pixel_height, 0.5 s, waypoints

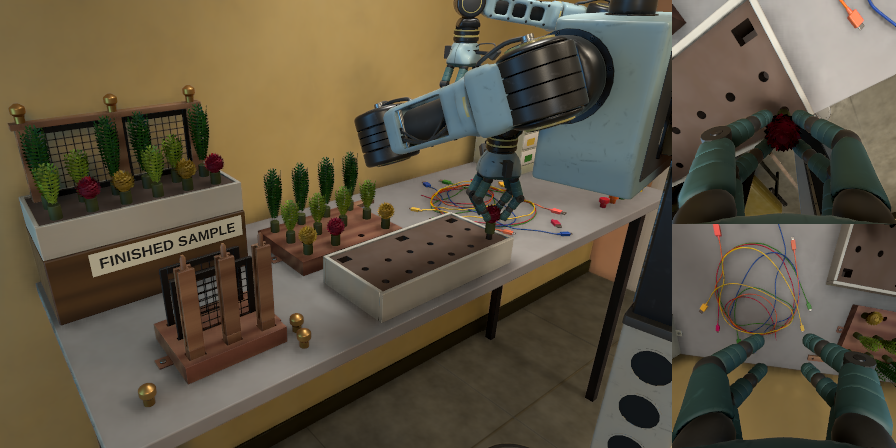R 309 250 1306, 0 100 0, -69 0 -73, 39, tips 19 -28 131, 19 27 131, -19 27 131, -19 -27 131. L 331 430 1010, 0 100 0, 99 0 12, 19, tips 19 16 131, 19 -20 131, -19 -19 131, -19 17 131. Base. Camera 552, 0 41 91, 100 0 0

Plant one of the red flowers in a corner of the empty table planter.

R459098302500500500501t500500500i500500500m500500500r500500500 L491217106500500500485t500497499i500505498m500505498r500496499 B500500500
